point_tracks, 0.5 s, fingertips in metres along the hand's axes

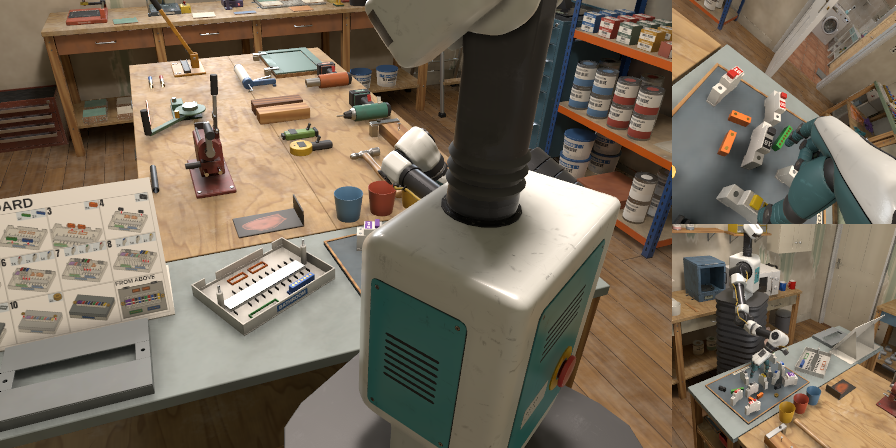R 279 -19 1344, 2 87 49, 98 -13 18, 56, tips 15 -2 125, 15 95 125, 6 44 74, -10 40 66, -21 39 60. Base. Camera 812, -1 -85 -53
0: (454.7, 169.5, 1.286)
1: (435.7, 217.2, 1.337)
2: (465.4, 213.3, 1.351)
3 thumb: (0.015, -0.002, 0.125)
4 index: (0.015, 0.095, 0.125)
5 middle: (0.006, 0.044, 0.074)
6 ring: (-0.010, 0.040, 0.066)
7 little: (-0.021, 0.039, 0.060)
base: (0.000, 0.000, 0.000)

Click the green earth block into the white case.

0: (505.1, 169.7, 1.277)
1: (482.0, 215.1, 1.339)
2: (513.5, 213.9, 1.342)
4 index: (0.015, 0.096, 0.125)
7 little: (-0.022, 0.039, 0.059)
